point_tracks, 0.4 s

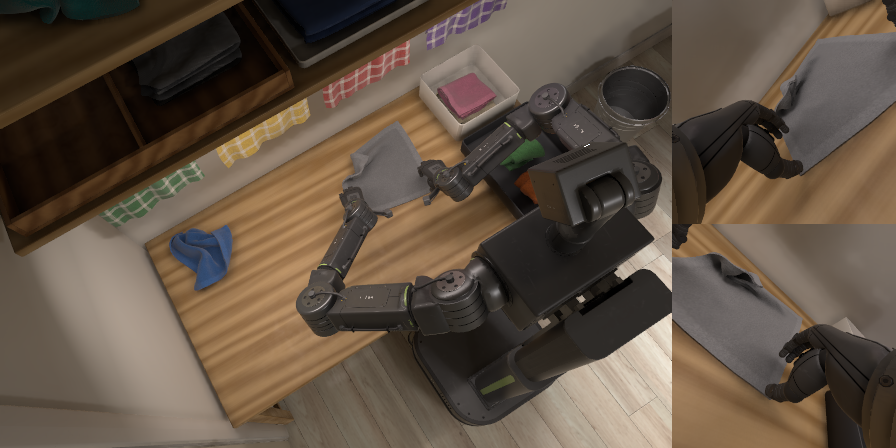R 269 -126 1572, 7 30 95, -43 -85 30, 42, tips 12 13 104, 17 66 105, 4 67 106, -11 67 102, -23 69 91. L 65 -55 1563, 8 30 95, 25 92 -31, 42, tips 12 -12 104, 18 -66 105, 4 -66 105, -11 -67 102, -23 -69 91. Base. Camera 2288, -10 -36 -93
0: (430.5, 163.7, 1.457)
1: (431.3, 189.0, 1.562)
2: (421.4, 171.7, 1.581)
3: (0.012, 0.013, 0.104)
4: (0.017, 0.066, 0.105)
5: (0.004, 0.067, 0.106)
6: (-0.011, 0.067, 0.102)
7: (-0.023, 0.069, 0.091)
10: (355.2, 189.7, 1.449)
11: (359.8, 213.9, 1.554)
12: (354.3, 194.9, 1.573)
13: (0.012, -0.012, 0.104)
14: (0.018, -0.066, 0.105)
15: (0.004, -0.066, 0.105)
16: (-0.011, -0.067, 0.102)
17: (-0.023, -0.069, 0.091)
base: (0.000, 0.000, 0.000)

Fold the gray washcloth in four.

0: (430.3, 167.5, 1.481)
1: (431.1, 192.2, 1.586)
2: (421.3, 175.1, 1.604)
3: (0.013, 0.013, 0.105)
5: (0.004, 0.067, 0.105)
6: (-0.011, 0.066, 0.102)
10: (355.8, 193.8, 1.472)
11: (360.5, 217.5, 1.576)
12: (354.8, 198.6, 1.595)
13: (0.013, -0.012, 0.105)
